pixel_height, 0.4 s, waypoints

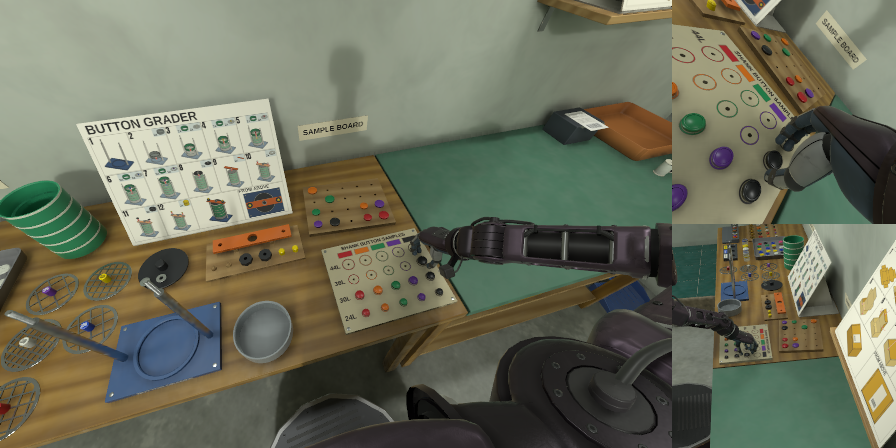R 209 552 343, 0 100 0, -47 -1 88, 32, tips 12 17 105, 20 61 105, 6 61 105, -8 35 52, -19 34 47. Base. Head -20 51. Camera 583, 0 78 63, 100 0 0

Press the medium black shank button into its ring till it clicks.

R417248030500500500501t501499500i500500500m500500500r500500502l501500501 E501500
